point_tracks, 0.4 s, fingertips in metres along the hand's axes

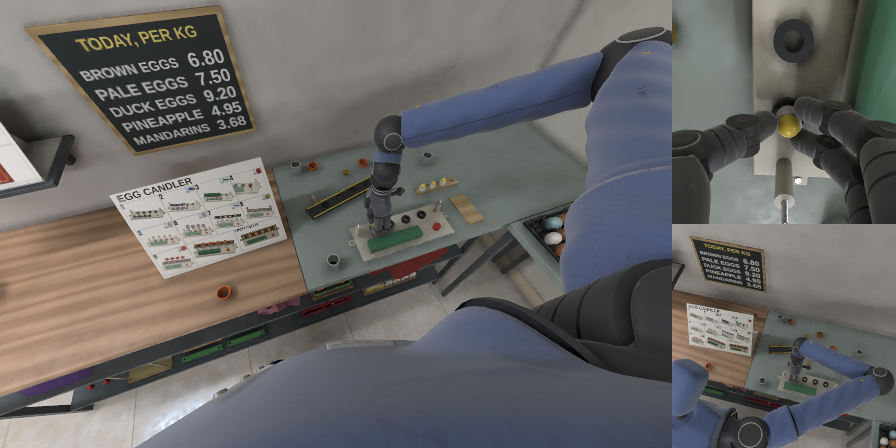R 136 0 890, 1 56 83, 33 78 -53, 12, tips 0 -17 175, 15 17 177, -15 17 178. Base. Head -14 56. Camera 790, 0 -55 -83
0: (377.6, 201.7, 0.791)
1: (371.3, 219.4, 0.899)
2: (374.9, 226.4, 0.882)
3 thumb: (0.000, -0.017, 0.175)
4 index: (0.015, 0.017, 0.177)
5 middle: (-0.015, 0.017, 0.178)
base: (0.000, 0.000, 0.000)
head: (-0.249, 0.980)

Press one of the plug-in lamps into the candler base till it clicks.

0: (378.4, 198.8, 0.781)
1: (371.0, 215.6, 0.893)
2: (376.5, 225.9, 0.868)
3 thumb: (0.000, -0.026, 0.175)
4 index: (0.015, 0.025, 0.177)
5 middle: (-0.015, 0.026, 0.178)
